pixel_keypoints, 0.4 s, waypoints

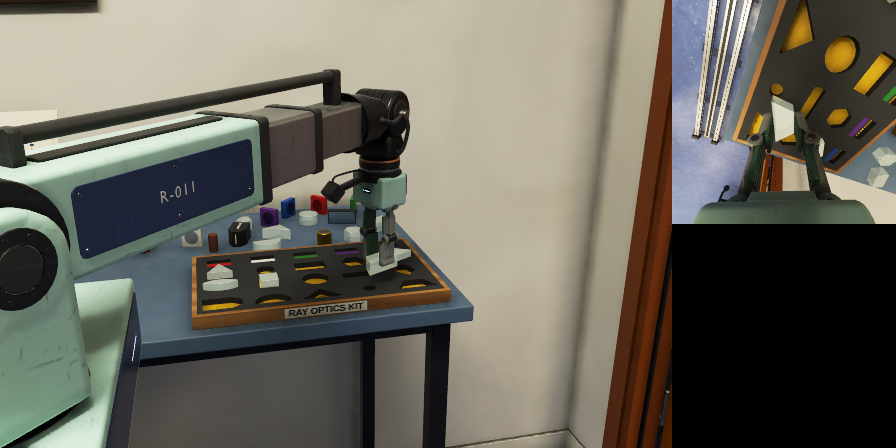R 69 46 1053, 1 95 33, -64 -24 73, 25. Base. Camera 462, -2 -94 -33

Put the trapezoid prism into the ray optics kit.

R579442492580552499575545486 B499500500
